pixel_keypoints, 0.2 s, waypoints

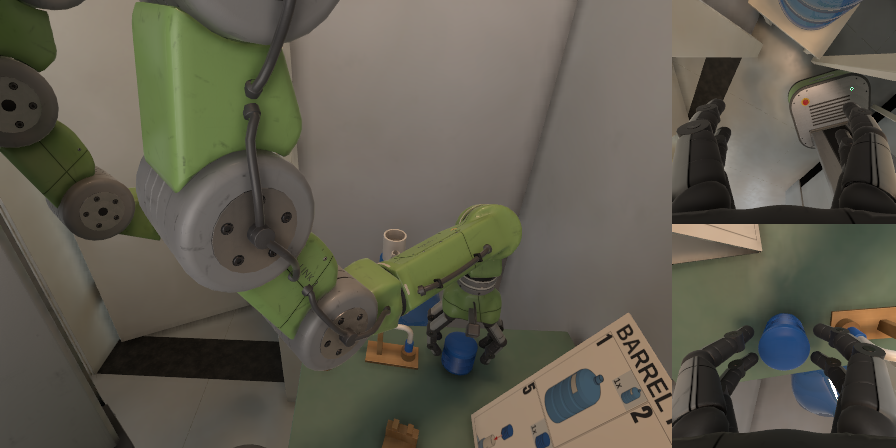R 228 222 724, 2 84 54, -97 -12 21, 66, tips 18 -41 147, 18 41 147, -18 41 146, -18 -41 146. L -169 167 968, 2 84 54, 47 47 -75, 126, tips 18 74 147, 18 -74 147, -18 -74 147, -18 74 147. Base. Camera 636, -1 -84 -54

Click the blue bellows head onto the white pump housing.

R634607500644685501602674499t500505500i500495500m500495500r500505500 L425542500441629500421575500 B500500500
